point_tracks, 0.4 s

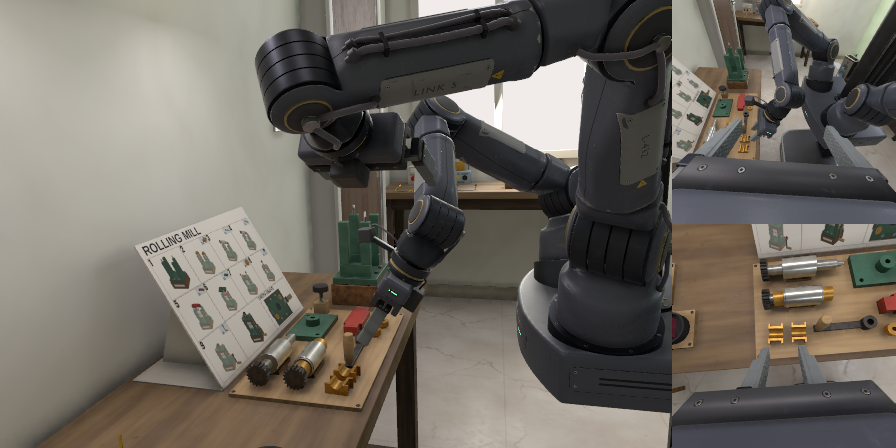R 55 182 896, -46 83 32, 29 -20 94, 38. L 58 -59 656, 41 29 87, 90 2 -43, 110. Base. Camera 459, -5 -98 -19
0: (402.6, 273.9, 0.858)
1: (363.4, 337.4, 0.869)
2: (371.2, 324.1, 0.923)
10: (344.2, 133.2, 0.552)
11: (433.6, 174.3, 0.628)
12: (334.9, 176.4, 0.684)
base: (0.000, 0.000, 0.000)

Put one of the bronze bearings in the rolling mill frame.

0: (390.9, 294.7, 0.851)
1: (351.7, 358.3, 0.863)
2: (361.1, 343.9, 0.917)
10: (344.0, 133.3, 0.552)
11: (433.4, 174.4, 0.628)
12: (334.7, 176.4, 0.684)
